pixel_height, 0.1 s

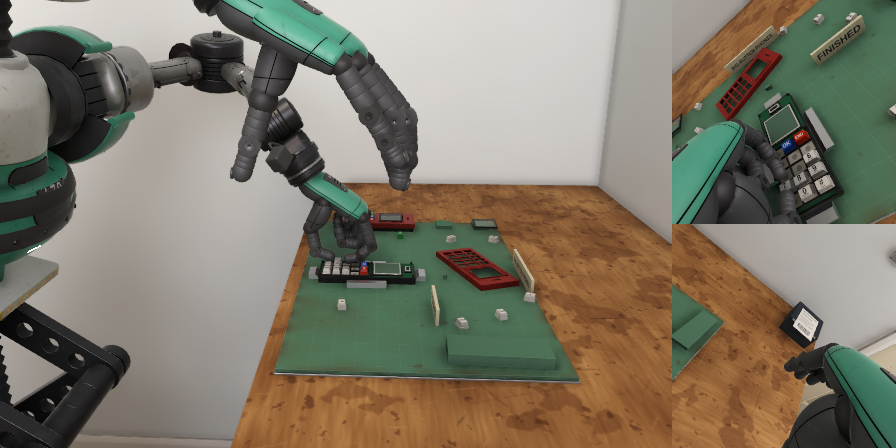R -13 110 479, 0 100 0, 100 0 -7, 96, tips 15 -12 123, 21 106 124, 4 106 125, -13 107 122, -28 104 102. L 3 349 889, -7 100 0, -100 -7 3, 4, tips 18 -33 107, 18 -60 108, 7 -44 70, -10 -40 62, -22 -40 56. Base. Camera 365, 0 31 95, 100 0 0

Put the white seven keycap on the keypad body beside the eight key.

R319166255 L338261019500500500501t500500500i500500500m500500500r500500502l500500501 B500500500
